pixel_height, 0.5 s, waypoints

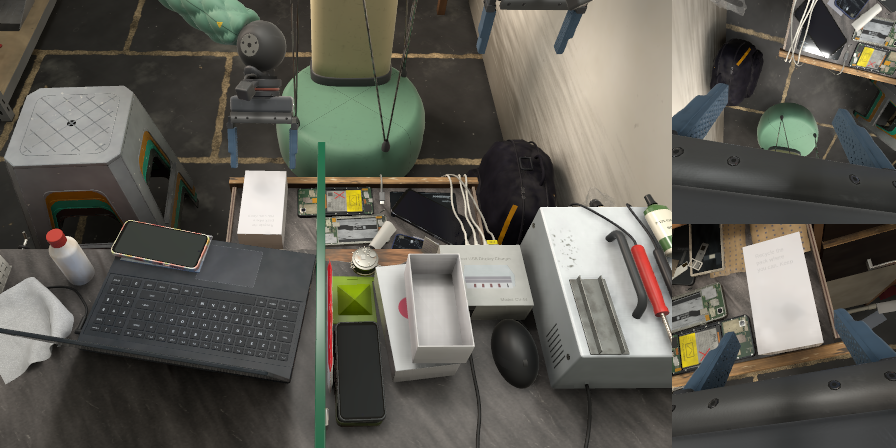R -124 799 710, 0 77 -64, -100 0 1, 99. L 293 537 723, 0 100 0, -100 0 -1, 110. Camera 894, 1 82 58, 100 -2 0

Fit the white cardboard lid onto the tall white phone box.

R263201036500500500500 L521043357500500500500
